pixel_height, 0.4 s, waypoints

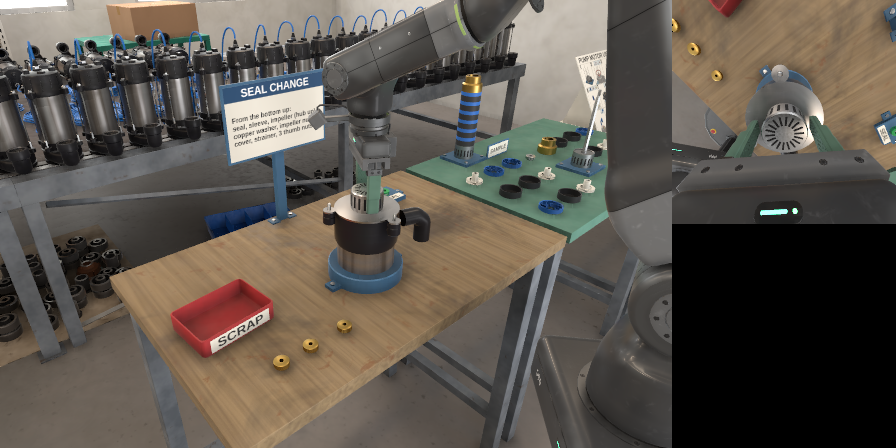R 53 370 768, 0 100 0, -18 0 98, 72. Camera 534, 0 49 87, 100 1 0

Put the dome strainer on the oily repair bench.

R366195164500500500494
